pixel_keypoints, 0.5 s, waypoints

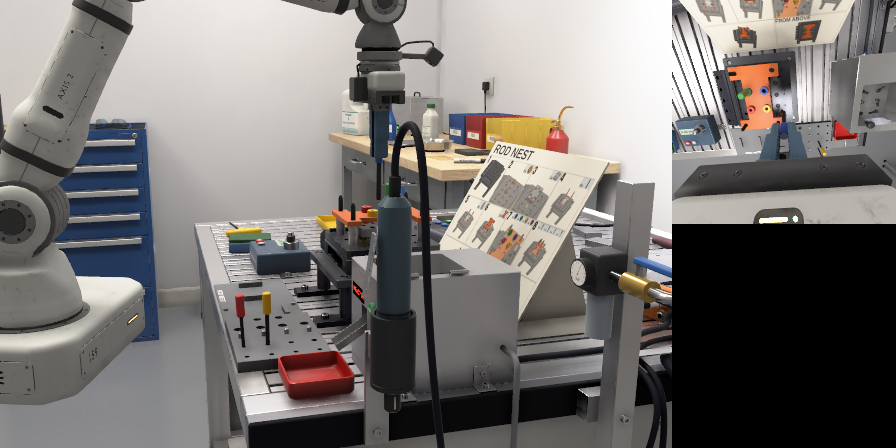R 68 -118 1098, 1 98 21, 25 20 -95, 11. Camera 1190, -1 -98 -21

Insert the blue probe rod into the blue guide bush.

R559273542557383536561384546
